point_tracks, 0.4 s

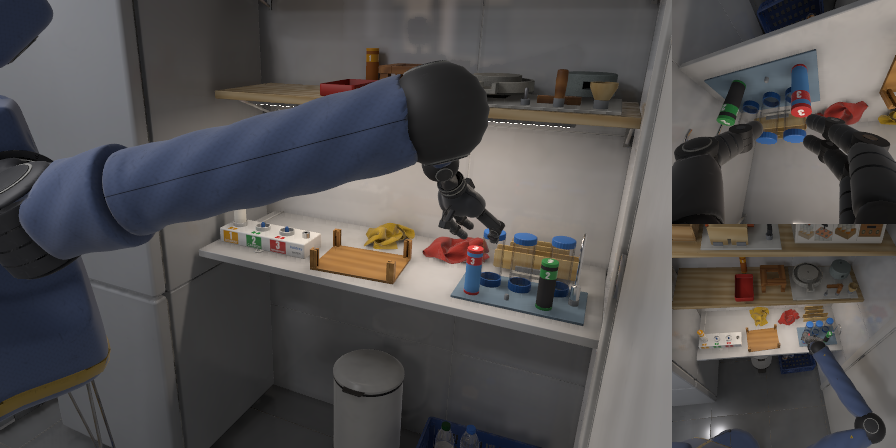R 345 21 1289, 48 56 68, -68 -25 69, 55, tips 0 -39 177, 15 38 178, -15 38 178. Base. Camera 652, 0 -94 -34
0: (461.6, 202.6, 1.208)
1: (491.3, 235.6, 1.263)
2: (464.6, 227.5, 1.315)
3: (0.000, -0.039, 0.177)
4: (0.015, 0.038, 0.178)
5: (-0.015, 0.038, 0.178)
base: (0.000, 0.000, 0.000)

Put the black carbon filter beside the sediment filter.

0: (504.2, 214.7, 1.178)
1: (534.3, 248.3, 1.229)
2: (506.2, 239.1, 1.284)
4: (0.015, 0.039, 0.178)
